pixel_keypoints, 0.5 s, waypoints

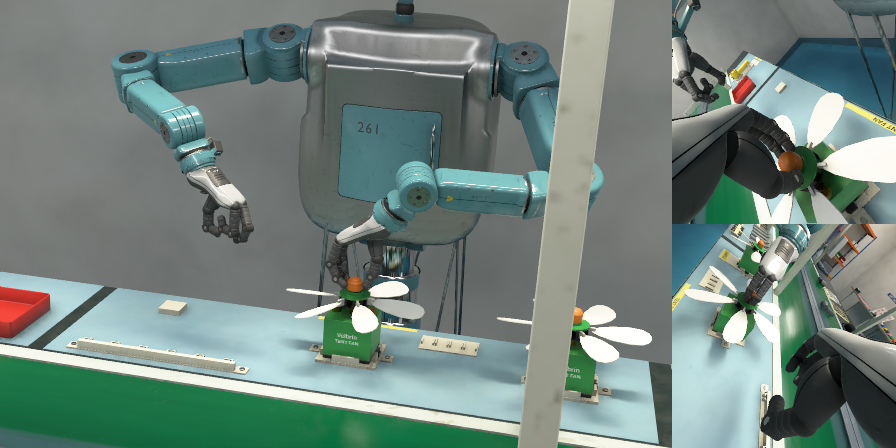R -198 33 1830, -4 95 31, 75 23 -62, 22, tips 16 21 107, 17 73 107, 7 43 74. L 37 104 1829, -4 95 30, 94 14 -31, 25, tips 15 -27 124, 24 -67 125, 7 -68 125. Base. Camera 810, 5 -95 -31

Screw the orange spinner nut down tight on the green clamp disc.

R391430500381520501399531499t500500500i500500500m500500500 L522490500527580511511587490t500499500i500500500m500500500
